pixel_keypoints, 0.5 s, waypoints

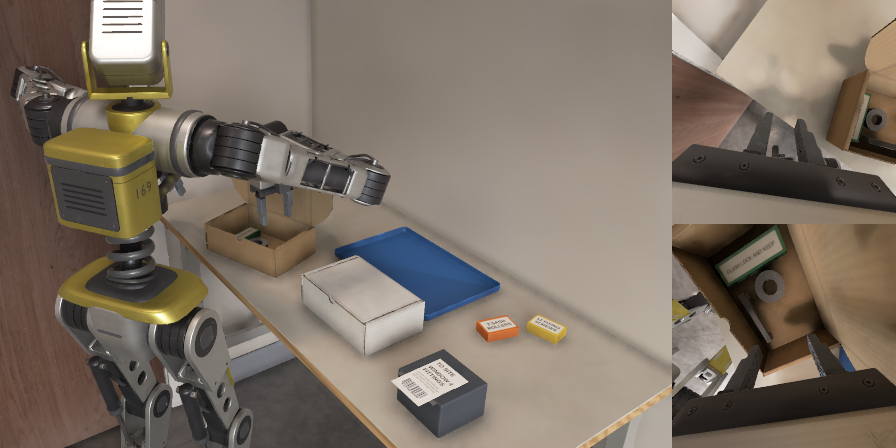R -150 -21 1660, 0 89 46, 76 -30 58, 64. L -425 -94 1775, 18 67 72, 85 26 -46, 31. Base. Camera 865, 1 -89 -46

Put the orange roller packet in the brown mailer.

R497447439476518452517516429 L323396500 B500500500
